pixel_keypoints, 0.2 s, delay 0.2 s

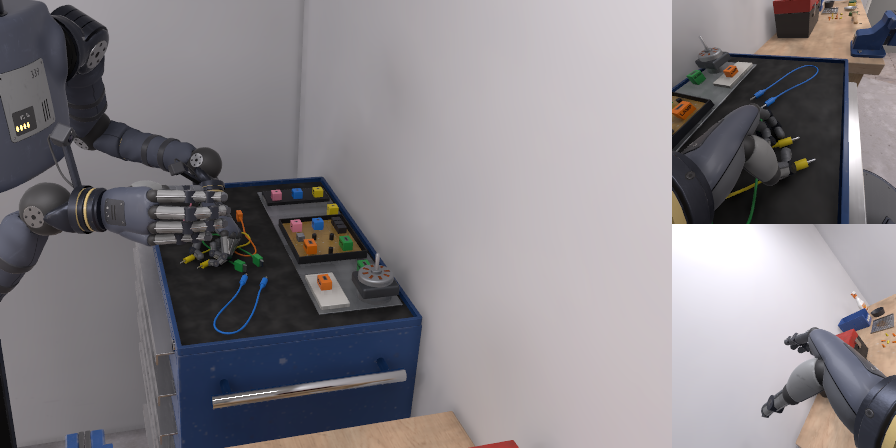R -175 -37 1084, 91 -10 41, 42 16 -89, 96, tips 15 -12 123, 21 106 124, 4 106 125, -13 107 122, -28 104 102. L -271 85 1667, -34 94 3, -80 -31 51, 8, tips 18 -30 106, 18 -63 108, 6 -44 75, -9 -40 66, -21 -39 60. Base. Camera 841, 6 -89 -45

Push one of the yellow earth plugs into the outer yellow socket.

R280469500 L389479500365557499373563501t500496500i501508500m500500500l499500500 B500500500
